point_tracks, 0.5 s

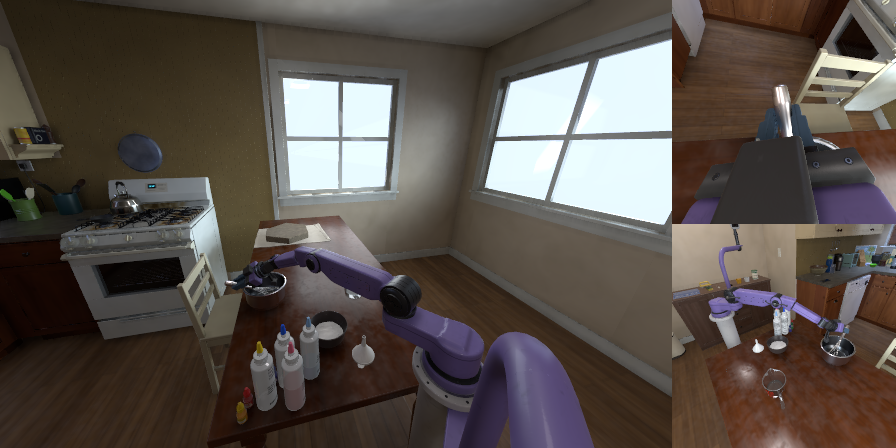R -431 261 970, -86 48 19, -21 -66 72, 23. Camera 708, 0 -94 -33
0: (257.5, 271.0, 0.947)
1: (235.0, 287.5, 0.955)
2: (236.1, 279.0, 0.986)

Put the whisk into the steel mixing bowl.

0: (257.4, 271.0, 0.947)
1: (234.6, 290.1, 0.946)
2: (236.4, 276.7, 0.995)
